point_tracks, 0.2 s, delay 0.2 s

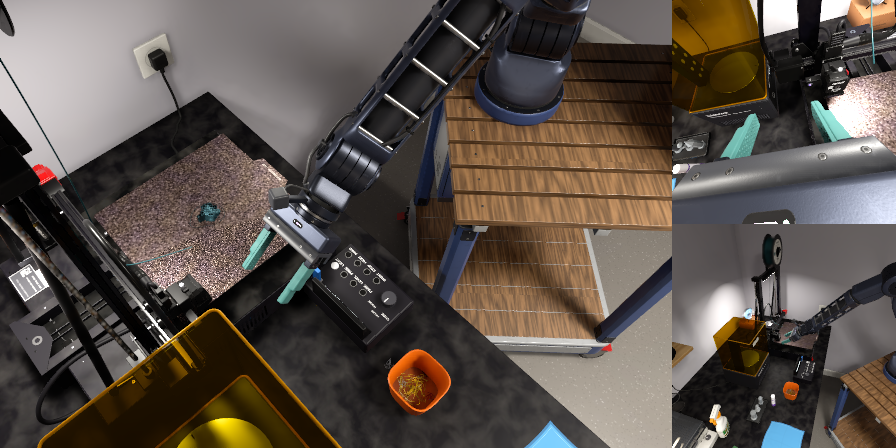R -106 86 866, -56 80 21, -71 -60 38, 73. Camera 1035, 0 -54 -84
0: (309.5, 216.5, 0.841)
1: (287.1, 297.1, 0.848)
2: (248.0, 259.3, 0.884)

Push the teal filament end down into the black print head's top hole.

0: (286.8, 204.7, 0.831)
1: (260.6, 284.8, 0.840)
2: (225.2, 245.0, 0.878)
